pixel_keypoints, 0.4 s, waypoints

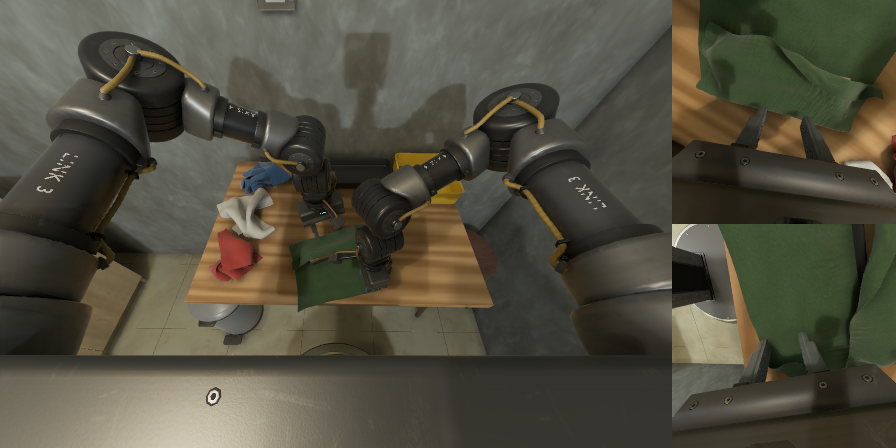R 82 149 614, 0 58 82, -24 -79 56, 40. L -29 15 653, 10 56 82, -93 34 -12, 48. Base. Head 0 55. Camera 602, 0 -57 -82

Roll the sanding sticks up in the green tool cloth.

R535552504533597503526566503 L471483483479524488492515477 B500500500
